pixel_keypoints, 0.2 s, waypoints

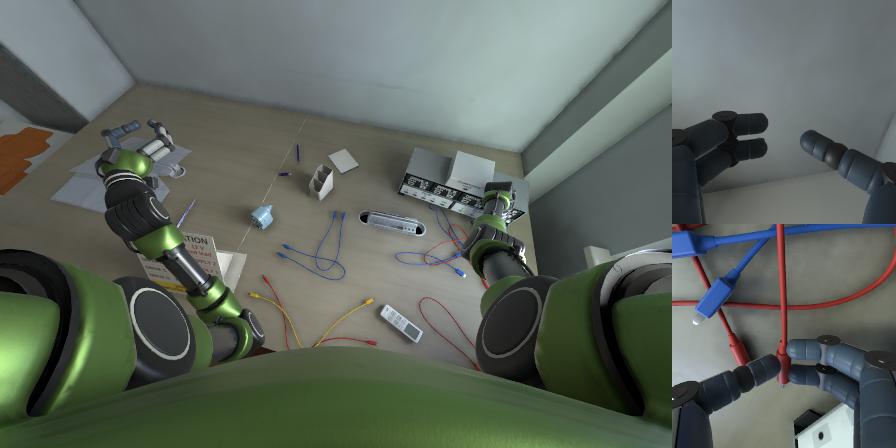R 601 51 944, 8 45 89, -28 -84 46, 4, tips 0 -11 127, 12 11 130, -12 10 130. L -432 -230 513, 10 -93 35, -99 -13 -6, 25, tips 0 21 129, 12 -21 131, -12 -20 131. Base. Head 0 62. Camera 1626, 0 -47 -88

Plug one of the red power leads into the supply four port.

R662491431649510446647506439t500511493i500489494m500490495 L290416502300347501323352501t500500500i500500499m500500499 B500500500 E495500
